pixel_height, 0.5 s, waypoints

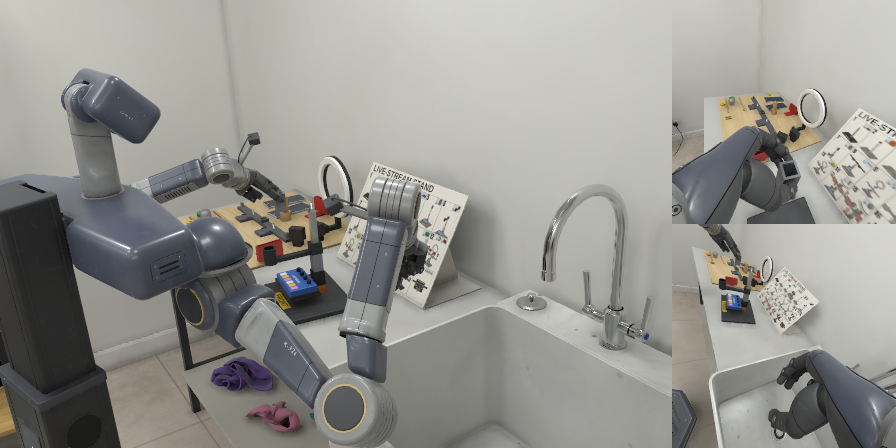R 48 535 1074, -17 98 6, 32 0 95, 35, tips 15 22 125, 23 71 125, 7 72 125, -10 41 66, -22 39 59. L -195 564 1707, 67 71 22, 32 -1 -95, 21, tips 15 -28 124, 24 -64 125, 7 -64 125, -10 -43 56, -22 -42 51. Base. Camera 828, -3 36 93, 100 8 0

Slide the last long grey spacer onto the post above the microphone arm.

R386287292500500500501t500500500r500500500l500500499 L294181316500495500486t502486497i499507498m500507498r500500500l500500500 B500500500
